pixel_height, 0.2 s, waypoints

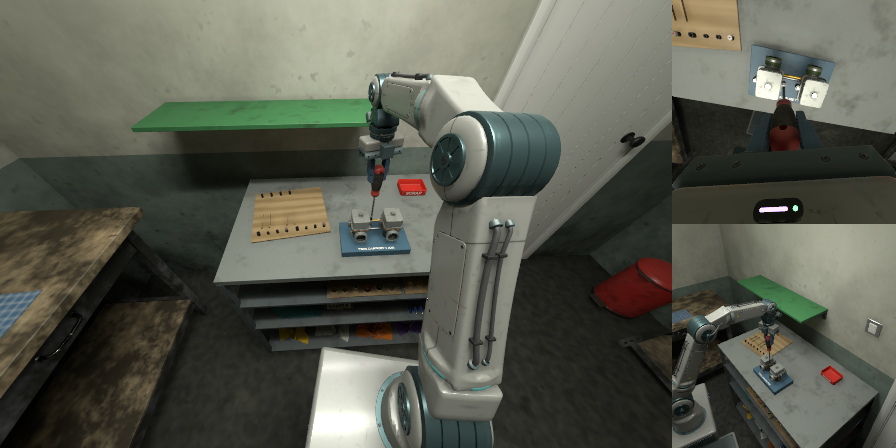R 121 382 562, 2 100 -6, 94 0 33, 31. Camera 672, 0 72 69, 100 0 0

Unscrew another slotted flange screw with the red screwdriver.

R375176289500500500491
